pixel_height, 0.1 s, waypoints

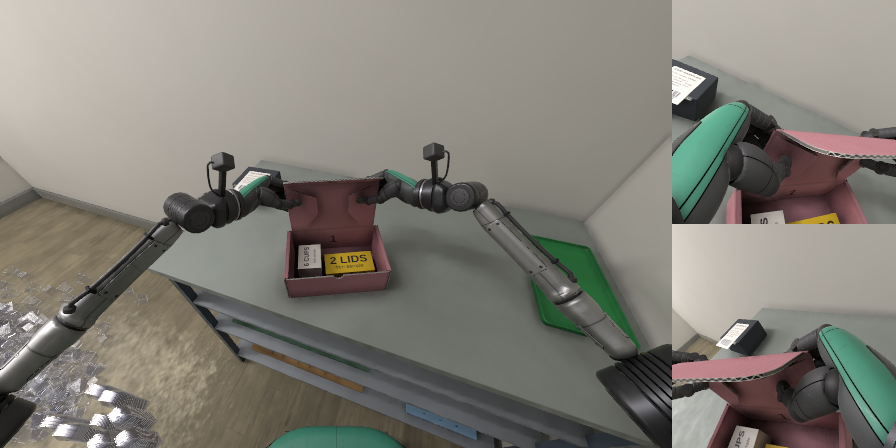R 53 352 442, -86 50 -1, 0 1 100, 5, tips 12 43 119, 21 63 124, 3 64 124, -12 65 121, -28 66 110. L -84 352 431, 85 50 15, 18 0 -98, 3, tips 12 -44 119, 20 -62 124, 4 -63 124, -12 -64 120, -28 -62 110. Base. Head 0 40. Camera 533, 0 70 71, 100 0 0

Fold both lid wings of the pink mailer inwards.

R358198180500500500502t501499500i500502500m500503500r500503500l500503500 L298201181500499500502t501501500i500499500m500498500r500497500l501497500 B500500500 E501500
